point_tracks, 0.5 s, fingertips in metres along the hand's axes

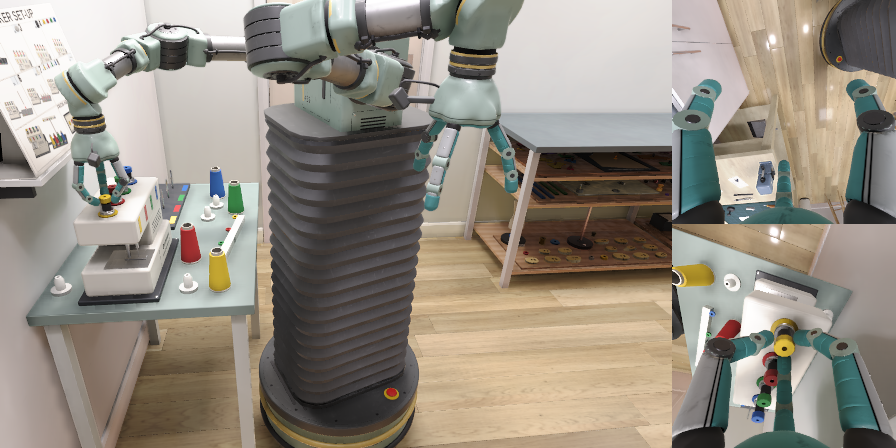R -508 -61 1047, -3 89 46, -99 -8 8, 27, tips 0 -22 146, 19 10 146, -18 11 147. L 170 -61 686, -3 89 46, -46 -42 78, 142, tips 0 82 147, 71 -41 147, -71 -41 147. Base. Camera 698, 3 -89 -46
0: (92.8, 142.8, 0.991)
1: (113.9, 196.2, 1.045)
2: (93.6, 194.6, 1.049)
3 thumb: (0.000, -0.022, 0.146)
4 index: (0.019, 0.010, 0.146)
5 middle: (-0.018, 0.011, 0.147)
10: (466.0, 96.6, 0.631)
11: (419.0, 162.3, 0.749)
12: (493.3, 202.5, 0.623)
13 thumb: (0.000, 0.082, 0.147)
14 index: (0.071, -0.041, 0.147)
15 middle: (-0.071, -0.041, 0.147)
base: (0.000, 0.000, 0.000)

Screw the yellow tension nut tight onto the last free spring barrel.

0: (92.6, 142.8, 0.991)
1: (112.4, 191.4, 1.067)
2: (94.2, 199.6, 1.026)
3 thumb: (0.000, -0.023, 0.146)
4 index: (0.019, 0.011, 0.146)
5 middle: (-0.019, 0.012, 0.147)
10: (465.6, 96.7, 0.631)
11: (418.8, 162.6, 0.749)
12: (493.1, 202.6, 0.623)
